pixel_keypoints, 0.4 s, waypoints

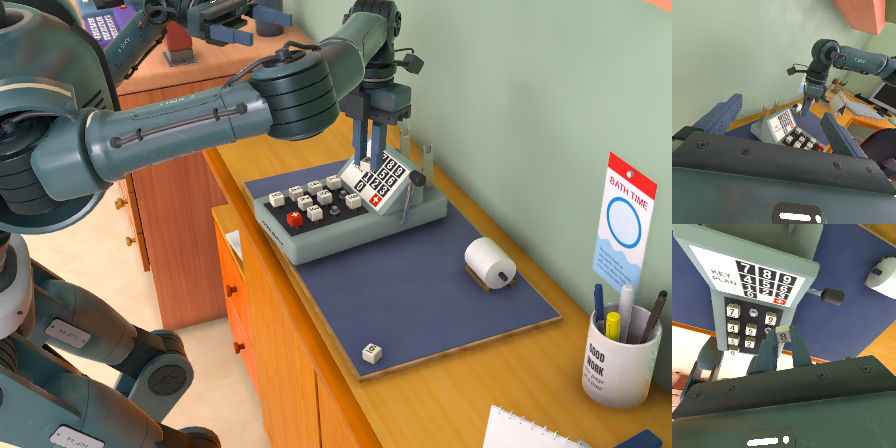R 49 -98 1276, -2 88 47, 81 29 -51, 18. L -115 -322 1392, 88 29 -38, -48 44 -76, 110. Base. Camera 1524, -4 -84 -55

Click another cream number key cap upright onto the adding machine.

R514303531505406532517417531 L371187500 B500500500
